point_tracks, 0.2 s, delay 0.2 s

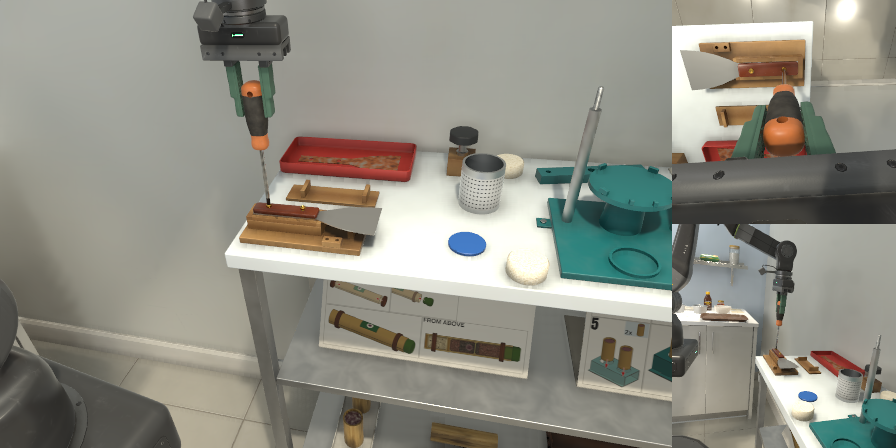R -117 -169 726, 5 82 57, -98 -6 17, 31. Base. Camera 492, -5 -82 -58
0: (241.1, 18.5, 0.657)
1: (271.1, 106.4, 0.721)
2: (237.3, 105.6, 0.730)
base: (0.000, 0.000, 0.000)

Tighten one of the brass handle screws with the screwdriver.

0: (239.9, 12.5, 0.653)
1: (267.3, 100.6, 0.721)
2: (238.9, 101.3, 0.724)
